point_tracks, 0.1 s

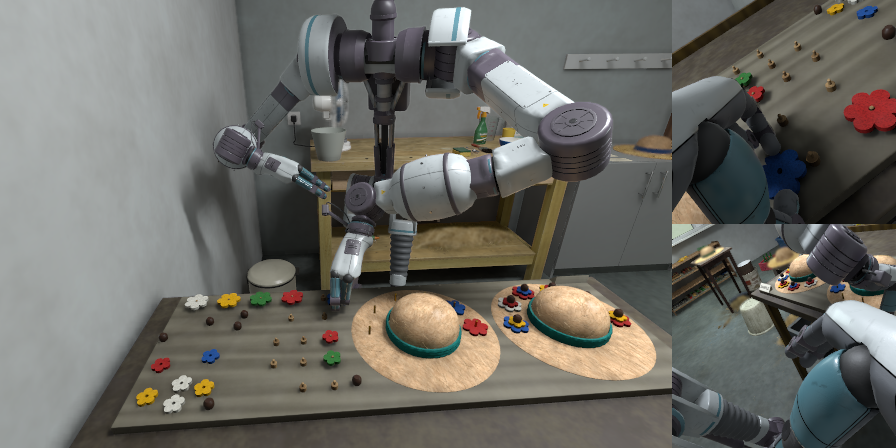R -82 -126 1098, 58 34 74, 65 35 -67, 119, tips 21 -14 152, 30 130 154, 6 130 155. L 6 188 853, -13 91 39, 15 -37 92, 24, tips 24 -27 133, 25 -89 135, 9 -54 88. Base. Camera 541, -1 -91 -41
0: (282.0, 165.0, 1.009)
1: (295.8, 176.9, 1.145)
2: (322.6, 189.0, 1.051)
3: (0.021, -0.014, 0.152)
4: (0.030, 0.130, 0.154)
5: (0.006, 0.130, 0.155)
10: (344.5, 257.3, 0.806)
11: (338.7, 295.3, 0.874)
12: (336.1, 305.7, 0.833)
13: (0.024, -0.027, 0.133)
14: (0.025, -0.089, 0.135)
15: (0.009, -0.054, 0.088)
base: (0.000, 0.000, 0.000)

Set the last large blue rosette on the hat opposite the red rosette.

0: (281.9, 165.0, 1.009)
1: (295.8, 177.0, 1.144)
2: (322.5, 189.1, 1.050)
10: (344.5, 257.6, 0.807)
11: (338.7, 295.7, 0.873)
12: (336.2, 305.6, 0.835)
13: (0.025, -0.028, 0.132)
14: (0.025, -0.088, 0.134)
15: (0.009, -0.053, 0.085)
